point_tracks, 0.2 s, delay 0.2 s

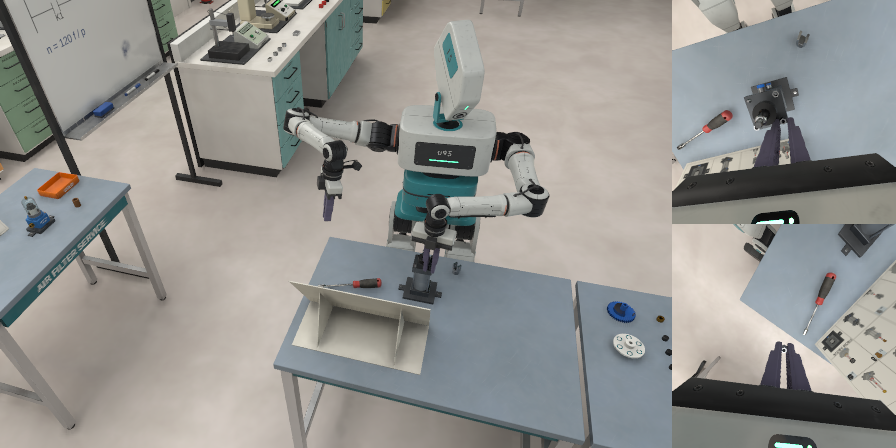R -31 -28 1695, -11 77 63, 21 63 -74, 9. L 310 145 1631, 3 76 65, 92 23 -31, 14. Base. Camera 1348, -3 -76 -65
0: (329.6, 186.5, 1.620)
1: (325.3, 212.4, 1.706)
2: (327.0, 217.6, 1.684)
10: (432.2, 240.0, 1.553)
11: (433.6, 267.9, 1.626)
12: (423.6, 265.3, 1.636)
base: (0.000, 0.000, 0.000)

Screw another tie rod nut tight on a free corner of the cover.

0: (329.6, 186.5, 1.620)
1: (325.6, 213.1, 1.703)
2: (326.7, 216.8, 1.688)
10: (434.5, 240.0, 1.553)
11: (435.2, 265.2, 1.635)
12: (426.2, 268.0, 1.626)
